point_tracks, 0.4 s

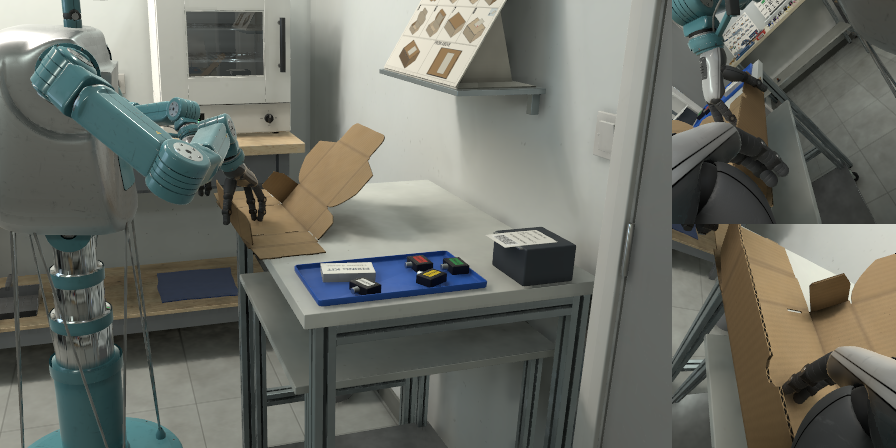R -219 -15 1670, -3 99 13, 53 -9 84, 91, tips 15 -4 124, 21 102 125, 4 102 125. L -364 -93 1890, 4 97 22, -50 -17 85, 75, tips 15 -2 125, 21 -92 125, 4 -92 126. Base. Camera 1442, 1 -95 -30
0: (241.2, 164.4, 1.655)
1: (224.5, 218.4, 1.624)
2: (255.3, 214.4, 1.717)
3: (0.015, -0.004, 0.124)
4: (0.021, 0.102, 0.125)
5: (0.004, 0.102, 0.125)
10: (192.3, 141.6, 1.863)
11: (190.1, 185.0, 1.930)
12: (202.3, 189.9, 1.849)
13: (0.015, -0.002, 0.125)
14: (0.021, -0.092, 0.125)
15: (0.004, -0.092, 0.126)
base: (0.000, 0.000, 0.000)

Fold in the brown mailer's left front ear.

0: (242.5, 169.2, 1.659)
1: (223.9, 222.2, 1.623)
2: (254.6, 220.0, 1.718)
3: (0.016, -0.003, 0.125)
5: (0.005, 0.105, 0.126)
10: (213.8, 142.8, 1.863)
11: (211.6, 187.1, 1.926)
12: (224.1, 190.5, 1.844)
